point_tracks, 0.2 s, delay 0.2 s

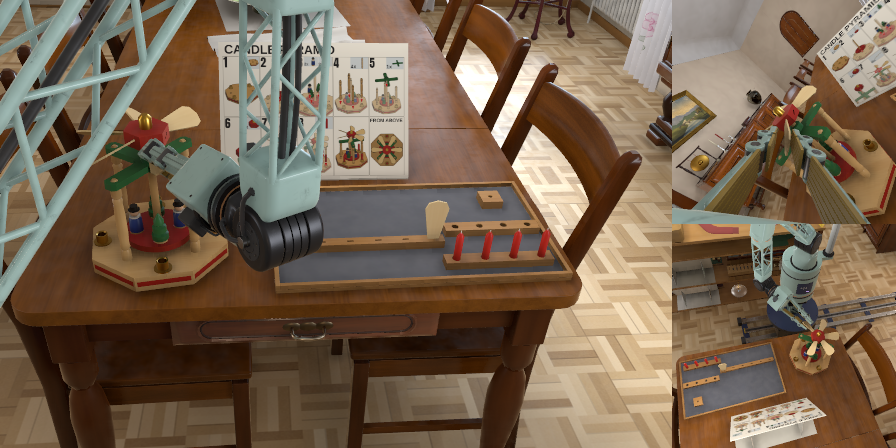R -278 -102 1071, -61 -32 72, 50 55 67, 28. Base. Camera 1544, 4 -82 -57
0: (194.8, 179.8, 0.985)
1: (149.6, 149.4, 1.055)
2: (169.9, 168.0, 1.087)
base: (0.000, 0.000, 0.000)

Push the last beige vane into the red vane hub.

0: (204.2, 185.8, 0.963)
1: (157.5, 154.3, 1.033)
2: (177.9, 173.1, 1.065)
